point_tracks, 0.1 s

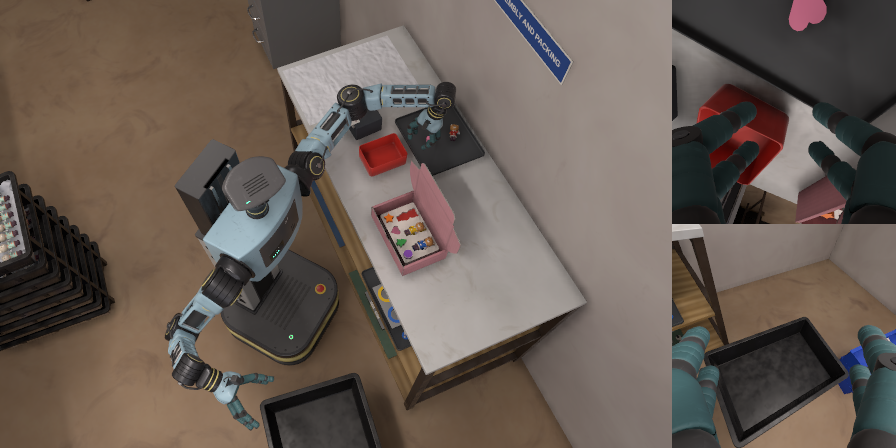R -212 494 1531, 81 49 32, -23 77 -60, 112, tips 19 -66 131, 19 66 131, -19 66 131, -19 -66 131. L 298 -302 1958, -24 50 83, 77 62 -15, 43, tips 19 30 131, 19 -29 131, -19 -29 131, -19 29 131. Base. Camera 2519, -3 -45 -89
0: (220.7, 383.5, 1.493)
1: (265.9, 378.7, 1.570)
2: (250.8, 424.2, 1.492)
3: (0.019, -0.066, 0.131)
4: (0.019, 0.066, 0.131)
5: (-0.019, 0.066, 0.131)
6: (-0.019, -0.066, 0.131)
10: (432.2, 115.5, 1.858)
11: (426.0, 143.2, 1.953)
12: (412.0, 132.5, 1.963)
13: (0.019, 0.030, 0.131)
14: (0.019, -0.029, 0.131)
15: (-0.019, -0.029, 0.131)
16: (-0.019, 0.029, 0.131)
base: (0.000, 0.000, 0.000)

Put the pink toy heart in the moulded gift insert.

0: (220.7, 383.5, 1.493)
1: (265.9, 378.7, 1.571)
2: (250.8, 424.2, 1.492)
10: (435.5, 113.7, 1.866)
11: (428.2, 141.1, 1.962)
12: (415.3, 129.4, 1.973)
15: (-0.019, -0.030, 0.131)
